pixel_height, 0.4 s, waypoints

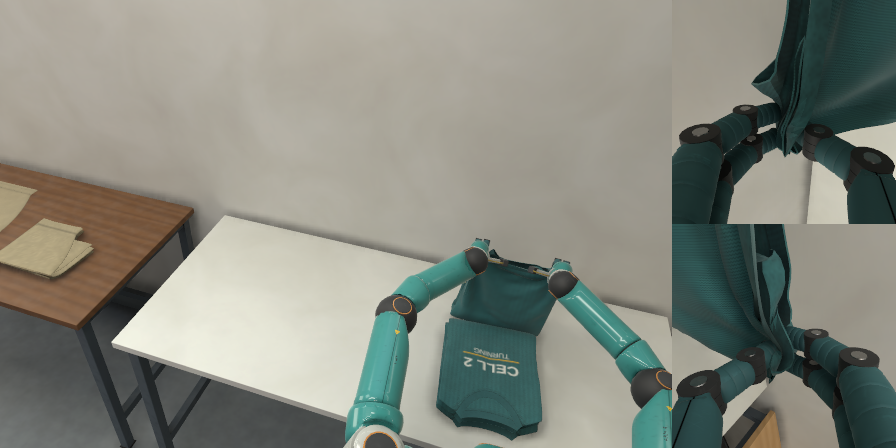R 649 1005 1132, 33 53 78, 21 -85 48, 0, tips 0 -11 146, 12 5 147, -12 5 147. L 448 1007 1219, 34 53 78, -21 85 -49, 2, tips 0 12 145, 12 -9 146, -12 -7 148. Base. Camera 1319, 1 60 80, 100 -2 0

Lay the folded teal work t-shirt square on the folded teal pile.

R552307276492493503500t500518492i500487494m500487494 L471287274493493504498t500485494i500510496m500514494 B500500500
